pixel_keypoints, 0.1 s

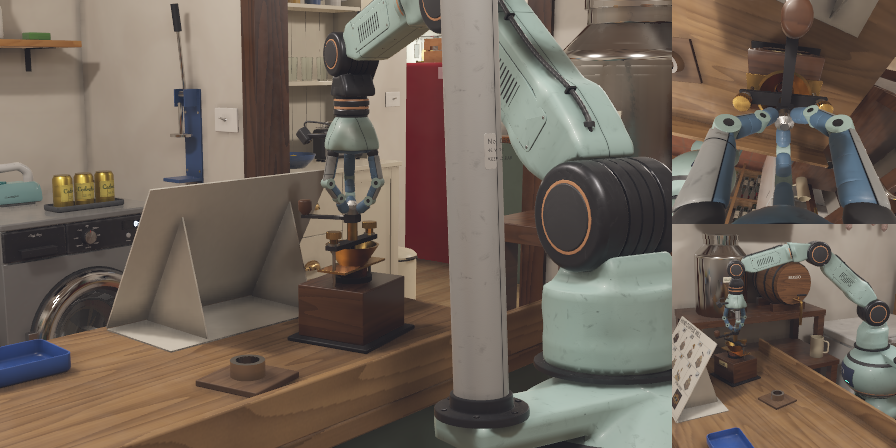R 27 -33 1569, 1 98 17, 82 -11 56, 17, tips 0 -16 146, 14 9 146, -14 7 146. Base. Camera 457, -1 -99 -17

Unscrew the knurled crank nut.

R515363500512470501518467499t500511495i487492493m514493493 B500500500
